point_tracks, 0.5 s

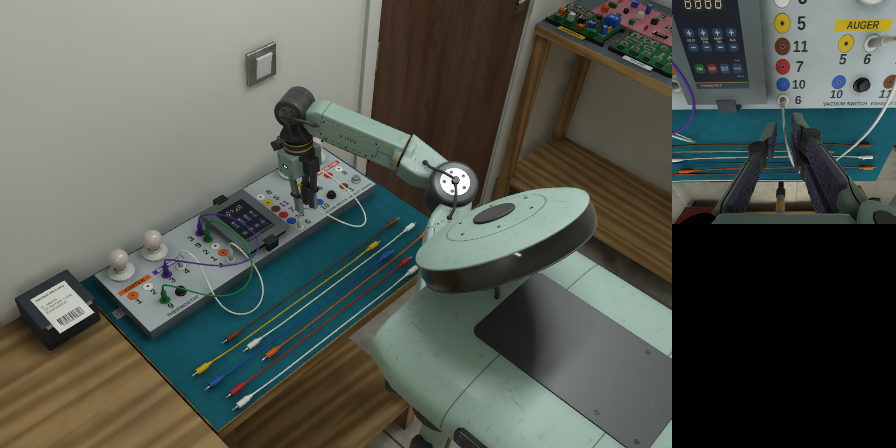R -72 -50 1660, 5 77 63, 72 -47 52, 18. Base. Camera 2112, 5 -71 -70
0: (298.9, 157.3, 1.584)
1: (296.9, 205.0, 1.650)
2: (309.2, 197.4, 1.670)
base: (0.000, 0.000, 0.000)

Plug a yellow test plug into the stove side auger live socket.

0: (329.2, 153.1, 1.564)
1: (321.0, 199.2, 1.636)
2: (336.9, 195.8, 1.646)
